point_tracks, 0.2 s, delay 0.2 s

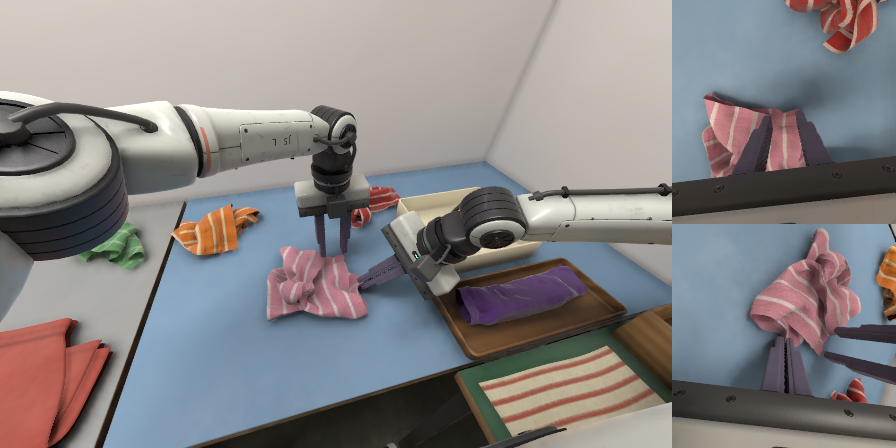R 61 114 489, -50 47 72, -49 -85 21, 2. L -7 53 536, 0 75 66, 97 -16 17, 36. Base. Head -15 42. Camera 438, 0 -74 -67
0: (408.7, 257.7, 0.402)
1: (368.3, 284.4, 0.487)
2: (362.7, 274.6, 0.491)
10: (331.4, 203.5, 0.456)
11: (344.3, 244.9, 0.541)
12: (319.5, 249.3, 0.531)
base: (0.000, 0.000, 0.000)
head: (-0.263, 0.732)

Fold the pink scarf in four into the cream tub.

0: (413.9, 263.1, 0.400)
1: (369.3, 285.9, 0.485)
2: (364.5, 276.8, 0.488)
10: (334.6, 207.0, 0.457)
11: (345.8, 248.4, 0.540)
12: (323.5, 251.5, 0.534)
head: (-0.264, 0.732)
